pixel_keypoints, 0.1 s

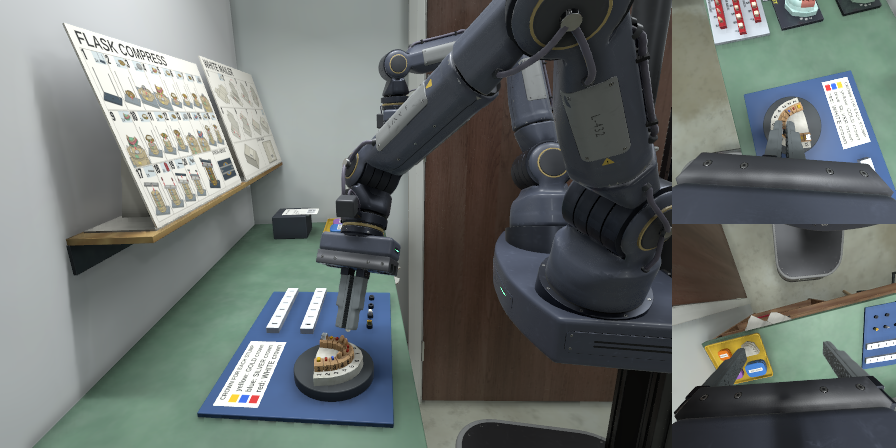R 155 -172 990, 5 96 27, -23 27 -93, 110. L 16 136 537, -18 96 -20, -90 -7 43, 5. Camera 368, -5 -96 -27

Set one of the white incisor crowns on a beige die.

R557329500 L520534487502658480516661486
